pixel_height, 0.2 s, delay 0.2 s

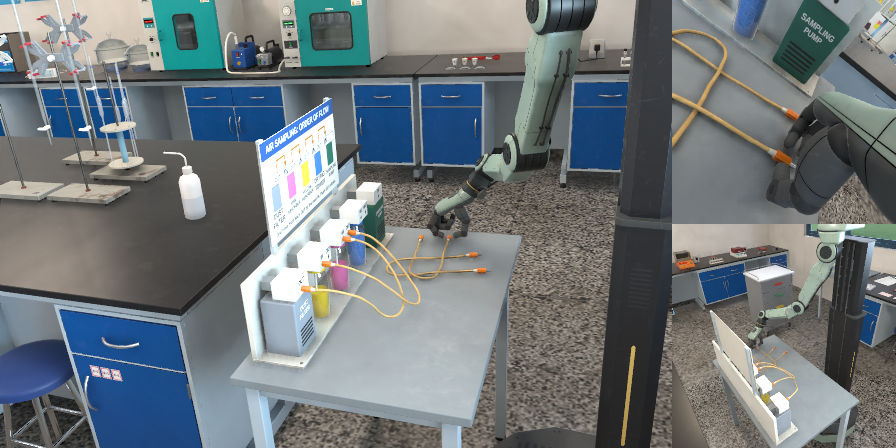R 286 887 1886, -2 100 -7, -95 0 30, 14, tips 22 33 129, 23 79 131, 8 53 89, -13 48 79. Base. Camera 895, -3 39 92, 100 9 0

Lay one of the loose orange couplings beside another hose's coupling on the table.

R448239001500500500496t501503499i501496499m500500499r500500499
